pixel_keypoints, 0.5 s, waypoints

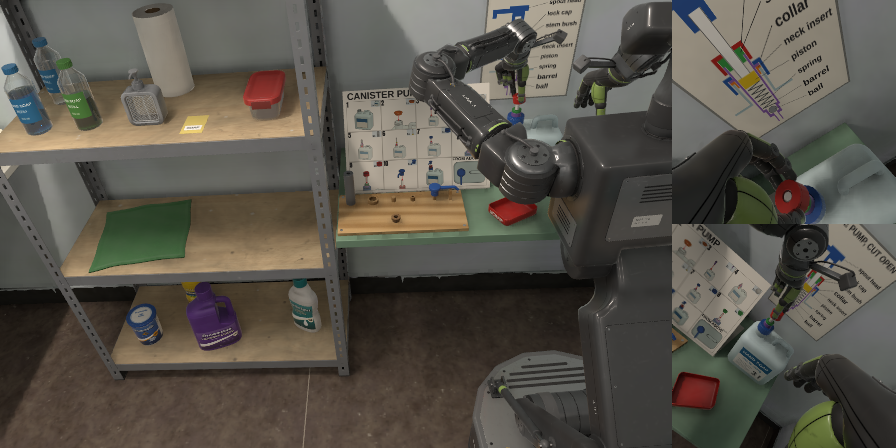R 569 -243 1234, 8 76 65, -4 -64 76, 96, tips 15 -12 123, 21 106 124, 4 106 125, -13 107 122, -28 104 102. L 504 -356 1516, 22 81 54, -5 57 -82, 25, tips 16 -25 124, 25 -65 125, 6 -66 125, -10 -43 56, -22 -41 51. Base. Camera 1742, -9 -76 -65

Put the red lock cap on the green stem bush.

R763262500t500500500 L685249497681314509679307499t502480495i498510497m500509497r500500500l500500500
